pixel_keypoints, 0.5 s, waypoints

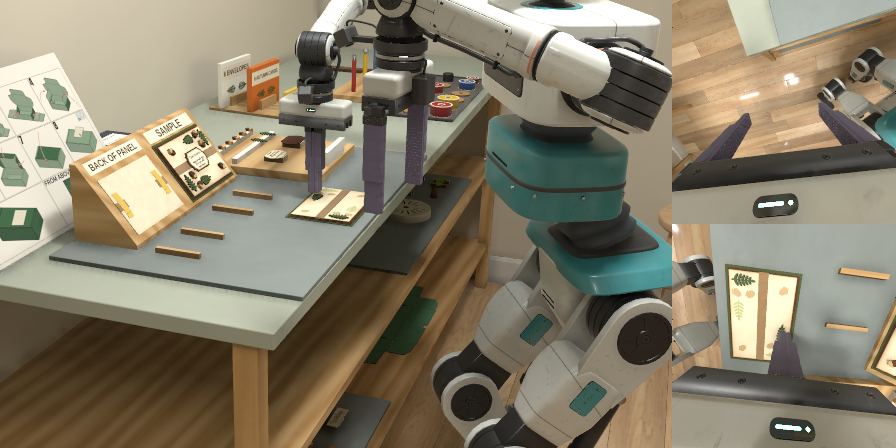R -40 -73 1828, -1 93 36, -94 -14 32, 0. L 79 -47 1299, -2 93 36, 44 -31 84, 126. Base. Camera 626, 2 -93 -36

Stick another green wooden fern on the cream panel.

R452305562457398551445387570 L561315500 B500500500
